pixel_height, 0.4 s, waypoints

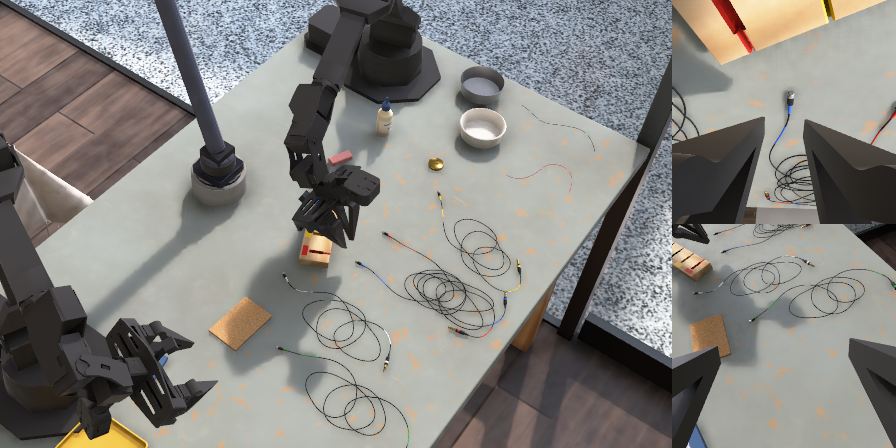R -128 1138 690, 64 62 46, 54 7 -84, 66. L 88 1282 1036, 41 88 -26, 57 -2 82, 20. Camera 1338, 4 77 64, 100 -5 0

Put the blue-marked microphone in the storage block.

R196365201500500500500 L357249038498499497500
